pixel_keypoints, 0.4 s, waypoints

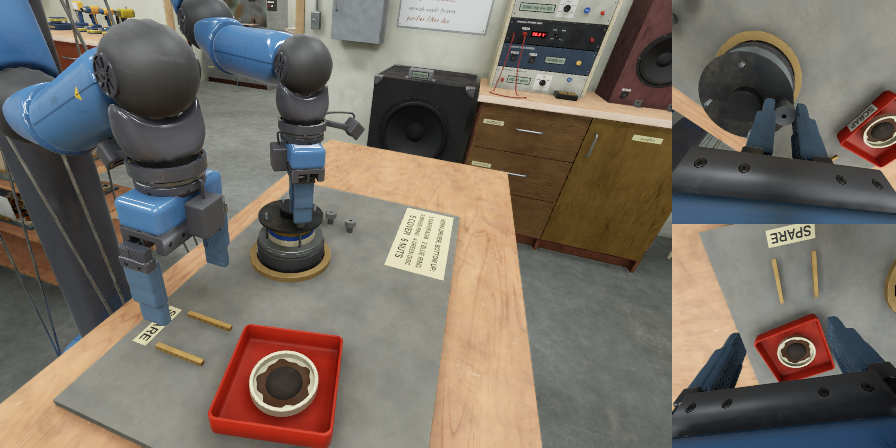R -167 65 414, -7 85 52, 33 -47 81, 94. L -59 -22 603, -7 85 52, 29 52 -80, 23. Base. Camera 1287, 7 -85 -52

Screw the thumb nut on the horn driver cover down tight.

R336440500317633500383543500 L465373502467491489460465510 B500500500
